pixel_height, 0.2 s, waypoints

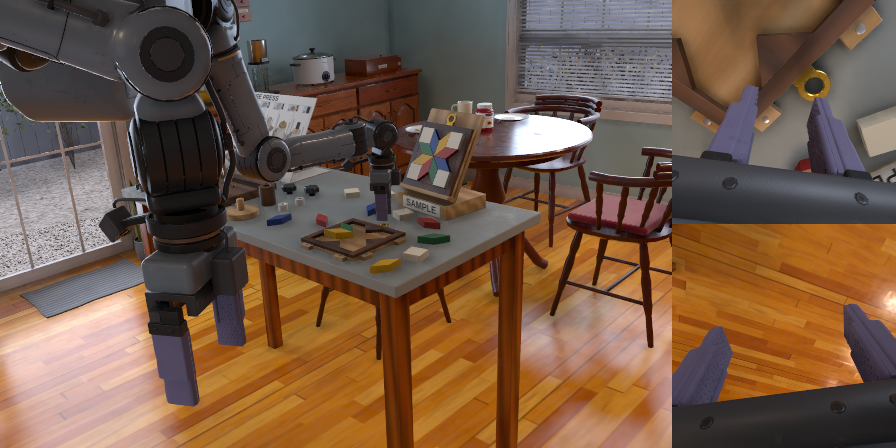R -144 327 549, 0 100 0, 28 0 96, 94. L 88 552 1609, 0 100 0, 25 0 97, 43. Base. Camera 607, -2 34 94, 100 7 0

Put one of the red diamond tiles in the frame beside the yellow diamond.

R208359280 L402209055501510500500 B500500500
